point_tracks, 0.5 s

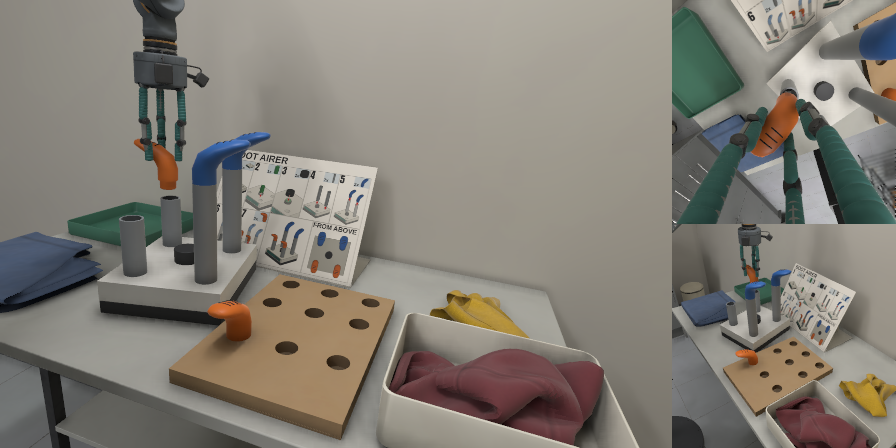R -374 -154 881, -10 95 30, 99 11 -3, 50. Base. Camera 430, 8 -95 -30
0: (160.7, 94.1, 0.845)
1: (146.4, 150.2, 0.882)
2: (178.3, 153.8, 0.880)
base: (0.000, 0.000, 0.000)

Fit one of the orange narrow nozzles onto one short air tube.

0: (160.9, 99.3, 0.846)
1: (150.0, 156.0, 0.882)
2: (177.8, 158.2, 0.881)
